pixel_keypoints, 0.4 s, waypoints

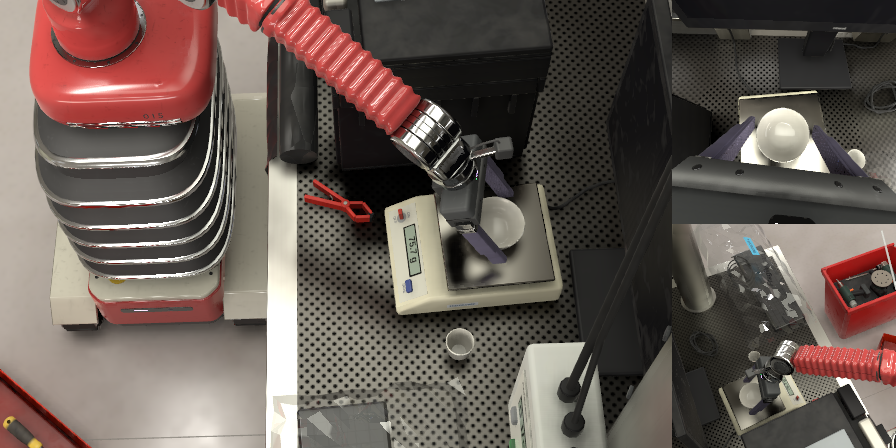R 259 0 1761, 49 45 75, -16 89 -44, 106. Camera 1696, -4 -45 -89

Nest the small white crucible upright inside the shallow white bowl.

R634422476669426478661533477
